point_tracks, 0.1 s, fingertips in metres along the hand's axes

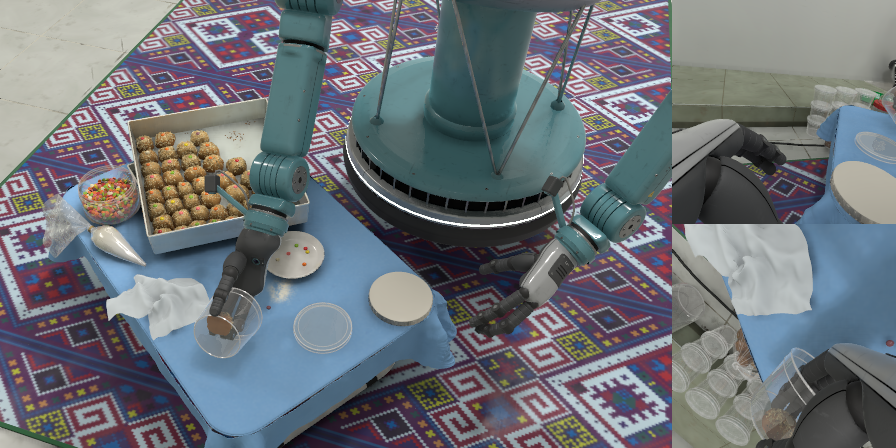R -161 129 937, -32 65 -69, -4 72 69, 28, tips 15 25 124, 21 68 125, 4 68 125. L 222 107 1033, -75 31 59, 24 -70 68, 92, tips 15 7 124, 21 -100 125, 4 -100 125. Camera 851, 2 -70 -72
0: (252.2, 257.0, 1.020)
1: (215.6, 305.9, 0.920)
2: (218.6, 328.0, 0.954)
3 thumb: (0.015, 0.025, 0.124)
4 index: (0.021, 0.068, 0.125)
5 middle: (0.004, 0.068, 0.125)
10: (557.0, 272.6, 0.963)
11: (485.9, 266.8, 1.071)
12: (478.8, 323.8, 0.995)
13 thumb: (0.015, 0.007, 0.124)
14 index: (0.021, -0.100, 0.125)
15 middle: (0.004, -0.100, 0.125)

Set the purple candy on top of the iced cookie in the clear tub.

0: (250.8, 253.4, 1.007)
1: (214.4, 311.8, 0.920)
2: (217.6, 325.3, 0.945)
3 thumb: (0.015, 0.031, 0.123)
4 index: (0.021, 0.064, 0.124)
5 middle: (0.004, 0.065, 0.124)
10: (557.2, 272.6, 0.963)
11: (486.1, 266.9, 1.071)
12: (479.0, 323.7, 0.995)
